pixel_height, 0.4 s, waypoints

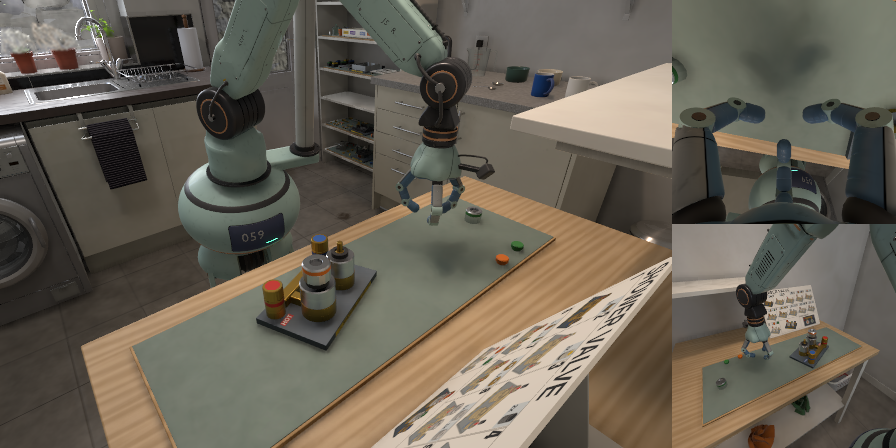R 177 379 662, -1 100 0, -91 -1 -42, 46, tips 0 -31 133, 27 15 133, -26 15 133. Base. Camera 469, -1 51 86, 100 2 0

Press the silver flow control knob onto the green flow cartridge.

R469205053500500499501t500500500i500500500m500500500 B500500500
